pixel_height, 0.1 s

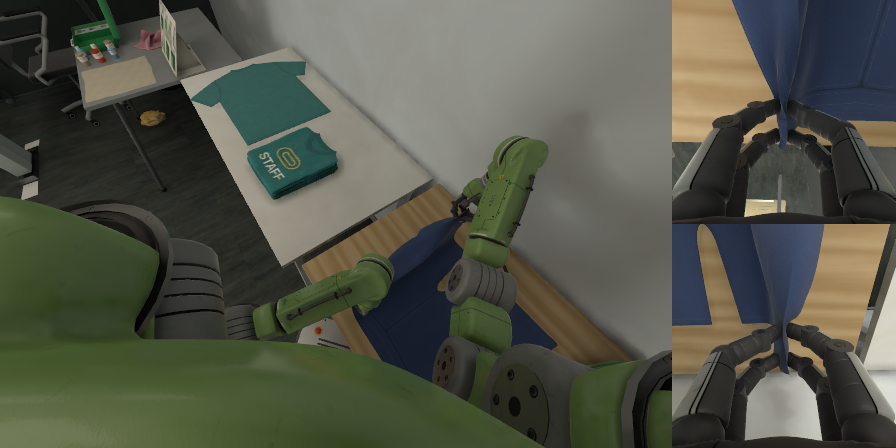R 406 616 372, 0 100 0, -54 -1 84, 0, tips 18 -8 146, 18 8 147, -18 6 148, -18 -11 146. L 73 708 128, 0 100 0, 54 0 -84, 1, tips 18 8 147, 18 -9 147, -18 -8 147, -18 9 146. Base. Camera 787, 0 88 48, 100 0 0

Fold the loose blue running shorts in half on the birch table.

R469215187499500500500t500527483i500459471m500460470r500539474 L361299088500500500499t500472482i500541471m500540471r500462475 B500500500
